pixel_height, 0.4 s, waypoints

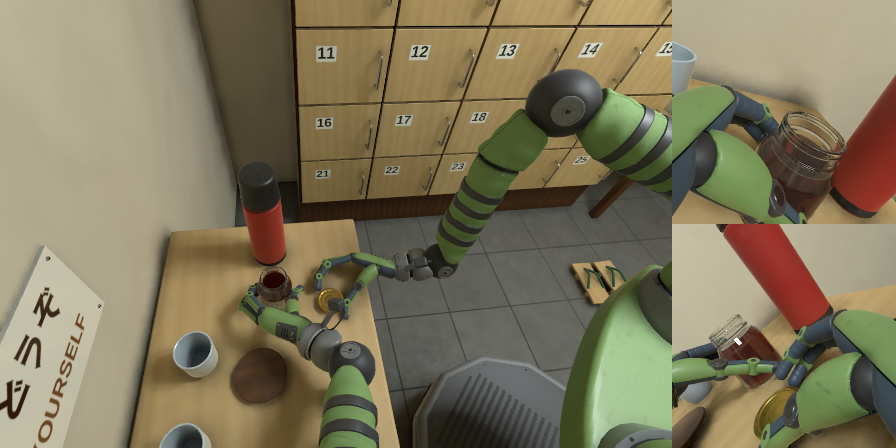R 30 706 349, -69 34 -64, -71 -12 70, 71, tips 16 -1 145, 23 84 144, 6 84 143. L -90 689 358, -18 53 83, 98 14 12, 75, tips 14 7 146, 23 -82 144, 6 -83 144. Camera 720, 4 78 62, 100 -5 0

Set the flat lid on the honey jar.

R332298014500500500501t498497499i500500500m500500500 L277289031500500500468t501475504i499519496m500510497
